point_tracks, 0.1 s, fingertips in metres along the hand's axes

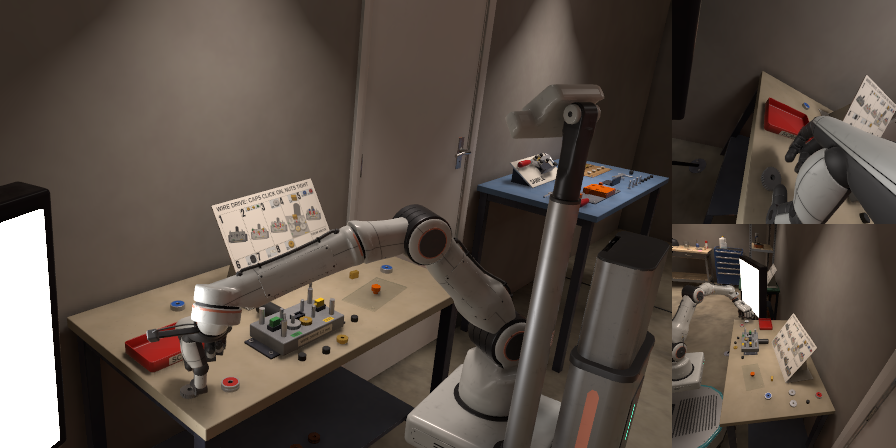R -302 329 1282, -8 92 39, -39 -39 83, 25, tips 23 34 155, 23 99 156, 9 62 105, -14 57 94, -30 56 84. Base. Camera 794, 6 -94 -34
0: (191.4, 330.3, 1.235)
1: (194.5, 384.9, 1.263)
2: (190.2, 372.0, 1.301)
3 thumb: (0.023, 0.034, 0.155)
4 index: (0.023, 0.099, 0.156)
5 middle: (0.009, 0.062, 0.105)
6 ring: (-0.014, 0.057, 0.094)
7 little: (-0.030, 0.056, 0.084)
base: (0.000, 0.000, 0.000)

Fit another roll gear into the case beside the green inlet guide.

0: (191.7, 330.2, 1.236)
1: (194.3, 384.8, 1.264)
2: (190.1, 372.0, 1.302)
5 middle: (0.009, 0.062, 0.106)
6 ring: (-0.014, 0.057, 0.093)
